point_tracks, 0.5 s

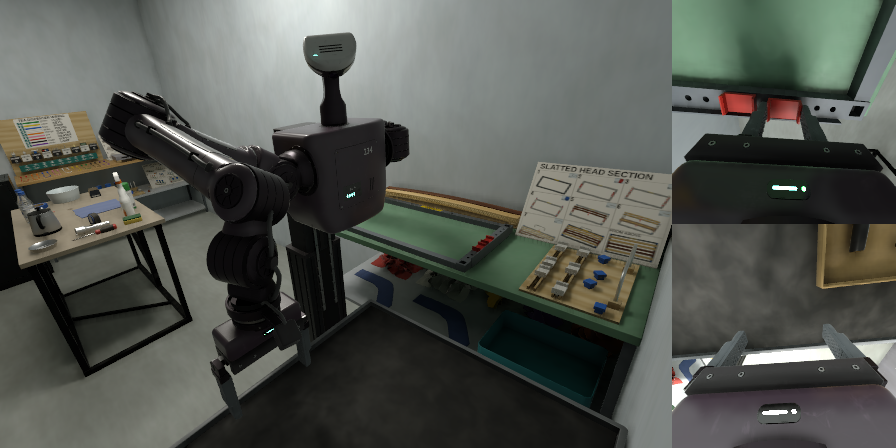R -94 230 489, 9 91 40, -72 34 -60, 110. L 32 -102 1682, 8 91 41, -72 33 -60, 46. Base. Camera 1441, -9 -91 -40
0: (256.0, 314.2, 0.440)
1: (305.4, 353.9, 0.528)
2: (230.8, 409.0, 0.450)
10: (339.4, 180.2, 1.634)
11: (336.6, 204.9, 1.662)
12: (345.8, 201.0, 1.702)
base: (0.000, 0.000, 0.000)

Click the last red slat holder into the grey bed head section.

0: (256.0, 315.2, 0.440)
1: (305.4, 354.8, 0.527)
2: (230.7, 410.2, 0.449)
10: (339.8, 183.5, 1.640)
11: (337.6, 207.8, 1.672)
12: (345.5, 204.5, 1.706)
base: (0.000, 0.000, -0.001)
